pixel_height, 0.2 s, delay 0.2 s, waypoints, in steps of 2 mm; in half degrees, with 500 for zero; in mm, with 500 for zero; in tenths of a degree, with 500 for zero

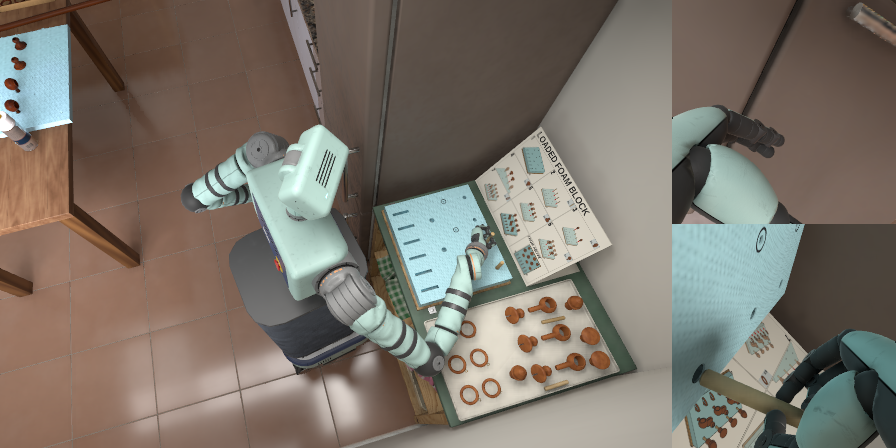R 460 1276 542, 84 48 26, -27 -5 96, 2, tips 15 28 90, 16 47 92, 6 37 55. L -227 1524 849, 3 94 33, -92 16 -35, 81, tips 13 10 103, 18 -89 104, 3 -90 105. Base. Camera 2216, -3 91 42, 100 3 0

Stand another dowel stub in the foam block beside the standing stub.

R491235466503500500498t500503499i501496498m500500500 L291191346 B501500500
